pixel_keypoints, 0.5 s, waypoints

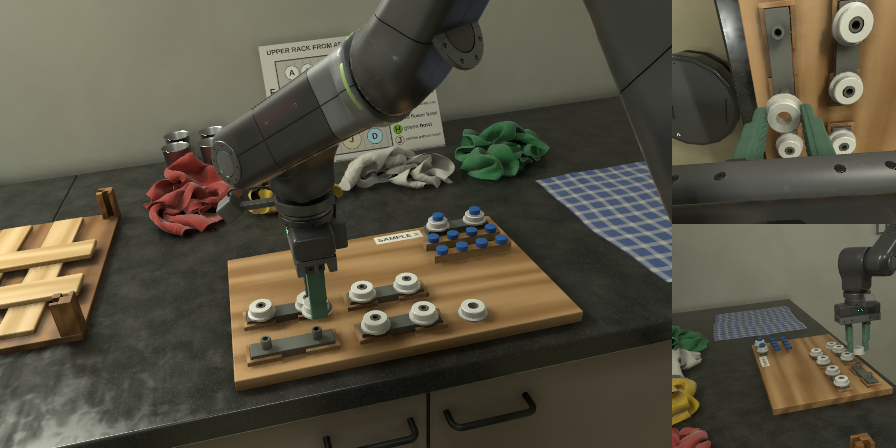R -26 97 715, 8 88 47, -20 -45 87, 32. Base. Camera 1375, -8 -88 -48

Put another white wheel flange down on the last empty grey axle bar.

R470526524481649543478636503 B500500500
